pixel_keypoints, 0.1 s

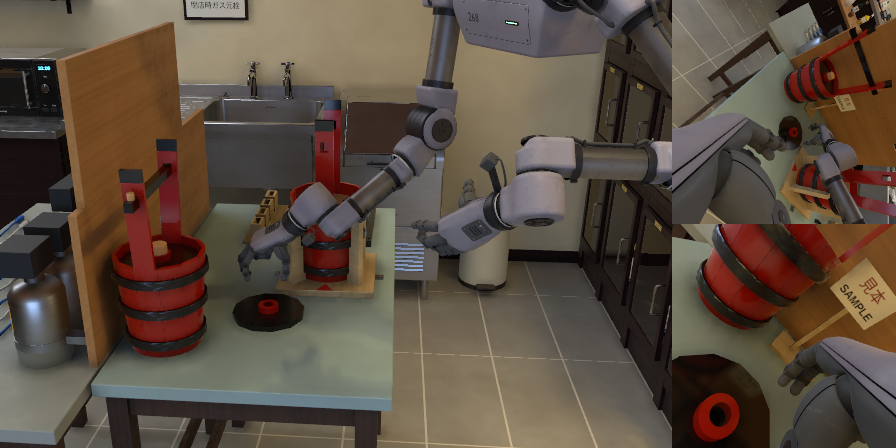R -164 119 1675, -8 85 52, -100 -7 -4, 68, tips 15 5 124, 24 88 125, 5 88 125, -11 40 66, -27 38 59. L 190 -29 1262, -13 -28 95, 73 -68 -11, 96, tips 15 12 123, 26 -105 124, 5 -106 125, -16 -106 122, -40 -102 103. Base. Camera 795, 0 -93 -37

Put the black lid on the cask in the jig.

R431511498449579497409575498t500500500i500500500r500500499l500500499 L627503500631440500582507500t500500500i500500500m500500500
